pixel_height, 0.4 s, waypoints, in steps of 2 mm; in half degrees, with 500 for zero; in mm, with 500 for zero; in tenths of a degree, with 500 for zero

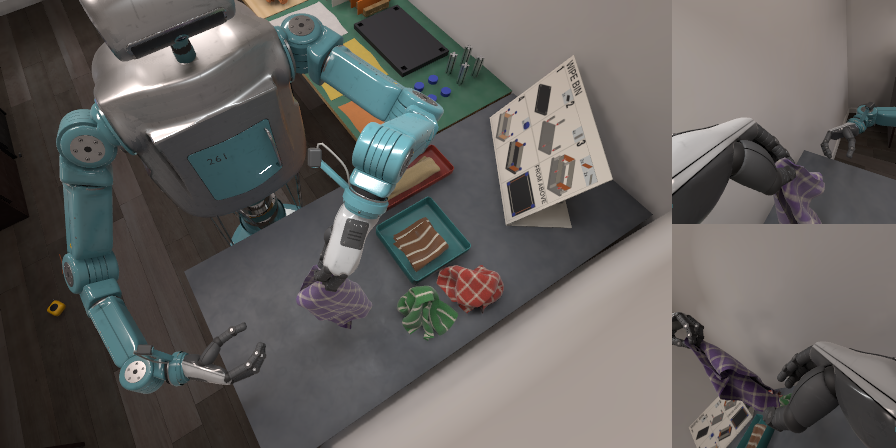R -214 769 118, 69 2 72, 72 3 -69, 40, tips 15 20 124, 21 75 125, 4 76 125. L -50 577 201, -38 93 0, 8 3 100, 0, tips 15 -43 122, 20 -56 125, 5 -54 124. Base. Camera 1781, -4 90 44, 100 5 0

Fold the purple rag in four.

R265327498520495481501t500499500i500501500m500499500 L313254614499501502500t503482492i500516493m500506497 B500500500
